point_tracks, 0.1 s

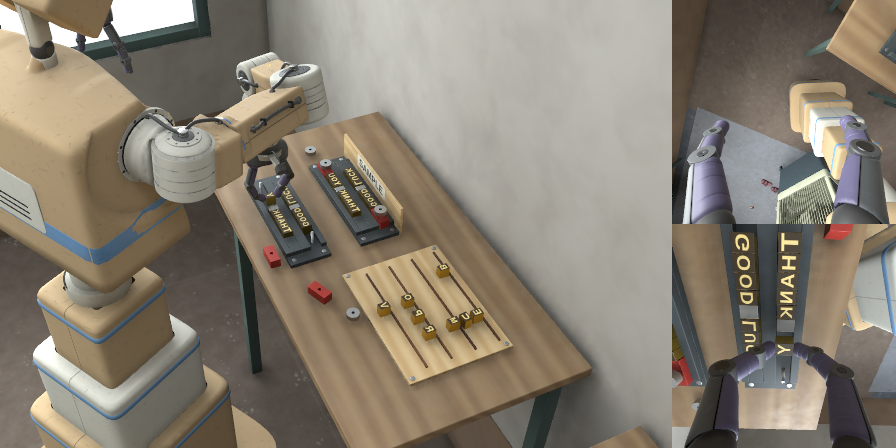R -145 -65 1833, 0 74 68, -91 28 -30, 17, tips 0 -17 146, 0 16 146. L -503 -365 1816, 0 74 68, 81 40 -44, 126, tips 0 75 146, 0 -74 147. Base. Camera 1239, 0 -73 -68
0: (265.5, 149.7, 1.751)
1: (276.5, 191.0, 1.838)
2: (260.8, 195.4, 1.827)
3: (0.000, -0.017, 0.146)
4: (0.000, 0.016, 0.146)
10: (92.2, 4.6, 1.735)
11: (126.6, 65.8, 1.784)
12: (80.5, 44.8, 1.848)
13: (0.000, 0.075, 0.146)
14: (0.000, -0.074, 0.147)
base: (0.000, 0.000, 0.000)

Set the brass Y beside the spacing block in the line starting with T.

0: (265.5, 150.6, 1.751)
1: (273.3, 192.7, 1.836)
2: (264.0, 195.4, 1.829)
3: (0.000, -0.006, 0.141)
4: (0.000, 0.000, 0.140)
